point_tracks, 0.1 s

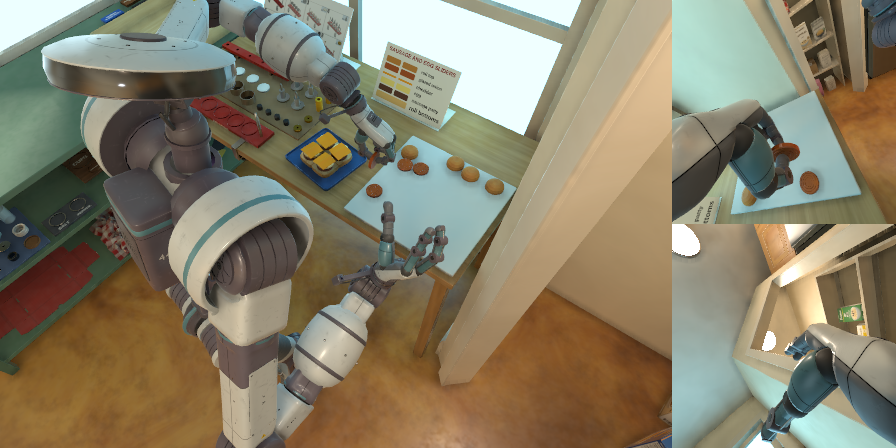R 148 -6 895, 11 -92 -37, 51 37 -78, 119, tips 21 -14 152, 30 130 154, 6 130 154. L 116 -186 1286, 5 55 83, -90 -34 28, 0, tips 24 -43 133, 27 -70 135, 9 -54 87. Base. Camera 1998, -5 -55 -83
0: (398.2, 272.4, 0.939)
1: (387.5, 208.4, 0.949)
2: (431.1, 233.7, 0.841)
3: (0.021, -0.014, 0.152)
4: (0.030, 0.130, 0.154)
5: (0.006, 0.130, 0.154)
10: (375.8, 129.1, 1.186)
11: (371.6, 158.2, 1.288)
12: (377.9, 160.2, 1.283)
13: (0.024, -0.043, 0.133)
14: (0.027, -0.070, 0.135)
15: (0.009, -0.054, 0.087)
base: (0.000, 0.000, 0.000)

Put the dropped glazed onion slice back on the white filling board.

0: (398.1, 272.3, 0.939)
1: (387.4, 208.3, 0.949)
2: (431.0, 233.5, 0.841)
5: (0.006, 0.130, 0.155)
10: (377.2, 129.4, 1.188)
11: (372.7, 158.4, 1.290)
12: (379.0, 160.5, 1.284)
13: (0.025, -0.044, 0.133)
14: (0.028, -0.068, 0.134)
